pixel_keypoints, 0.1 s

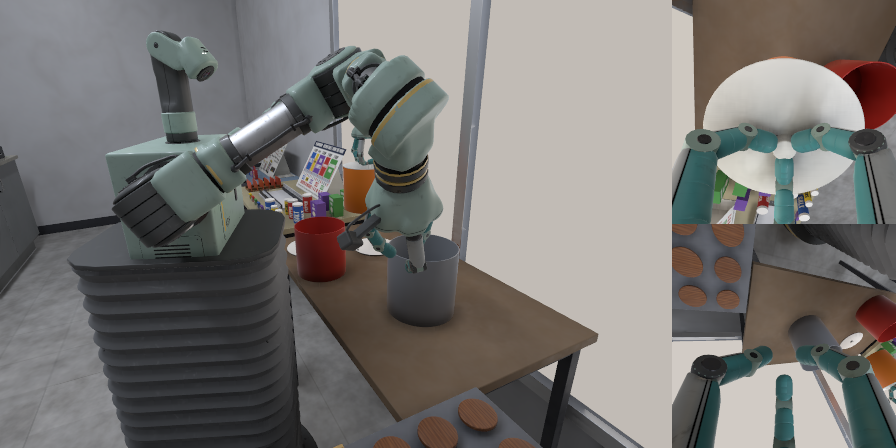R 101 41 529, 18 64 75, -19 -72 67, 28, tips 0 -22 146, 19 11 147, -19 11 147. L 100 -205 1251, 2 94 33, -36 32 -88, 16, tips 0 16 132, 14 -8 132, -14 -8 133. Base. Camera 589, -3 -94 -34

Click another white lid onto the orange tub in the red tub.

R566455499575563497563521502i500500500m500500500 L528355499527410504529408494t500484488i479510481m521514480 B499494518
